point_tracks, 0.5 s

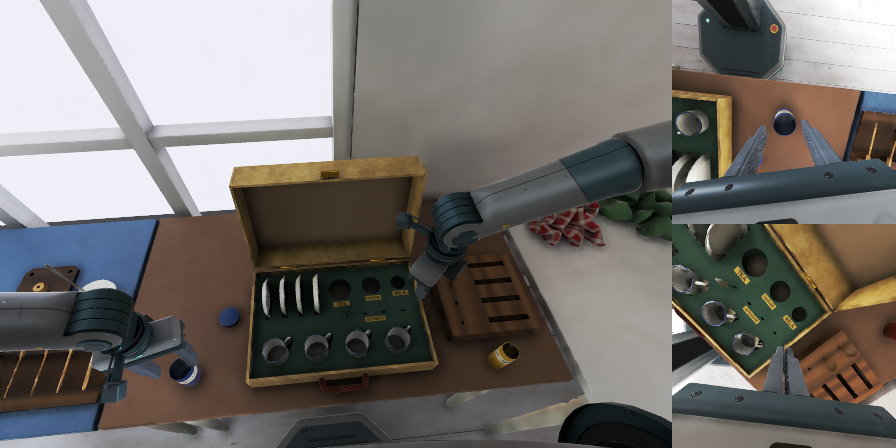R 194 148 718, 0 60 80, 68 -59 44, 4. L -331 290 658, 0 60 80, -94 27 -20, 64. Base. Head -5 53. Camera 802, 0 -60 -80
0: (435.1, 262.2, 0.621)
1: (418.7, 292.7, 0.712)
2: (424.8, 285.4, 0.723)
10: (146.3, 346.8, 0.563)
11: (152.4, 371.4, 0.650)
12: (194.8, 356.7, 0.667)
base: (0.000, 0.000, 0.000)
head: (-0.092, 0.920)

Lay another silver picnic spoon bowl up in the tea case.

0: (379.0, 270.3, 0.619)
1: (373.2, 300.4, 0.709)
2: (372.6, 291.9, 0.722)
10: (145.9, 347.0, 0.562)
11: (152.1, 371.6, 0.650)
12: (194.6, 356.8, 0.667)
